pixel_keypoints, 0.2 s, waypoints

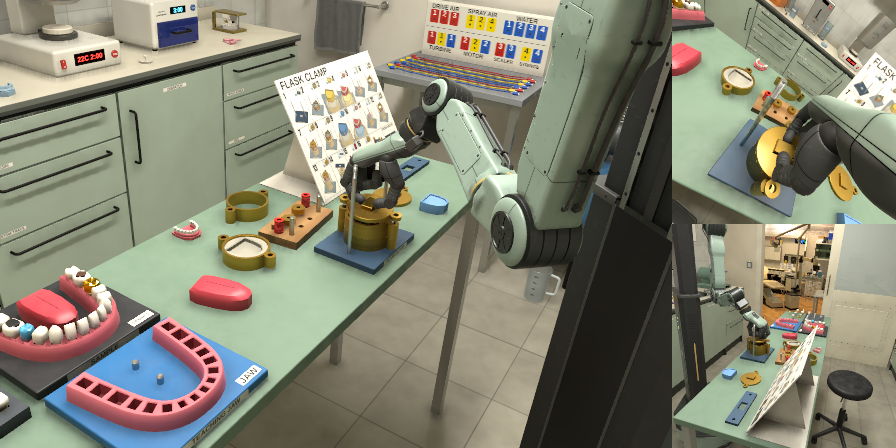R 67 -35 1207, -6 90 42, -85 -27 46, 8, tips 21 37 129, 24 74 131, 8 54 76, -14 52 68. Base. Camera 1489, 6 -88 -48

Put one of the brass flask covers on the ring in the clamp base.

R537385505537474503527470500t502515492i502486492m500500500r500500500 B500500500
